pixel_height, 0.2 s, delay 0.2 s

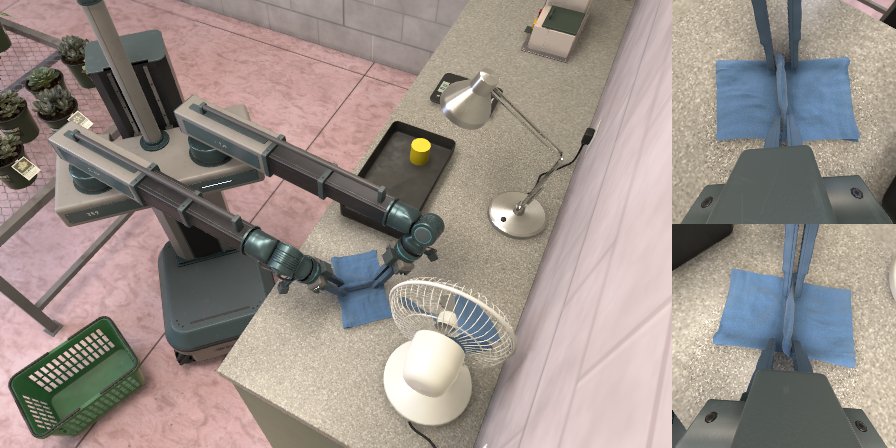R -22 1205 639, 52 84 13, 24 0 -97, 23. L 73 1209 656, -50 86 -12, -24 0 97, 6. Camera 1225, -2 82 58, 100 3 0

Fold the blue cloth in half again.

R340288014499500505490 L375282015500499499501
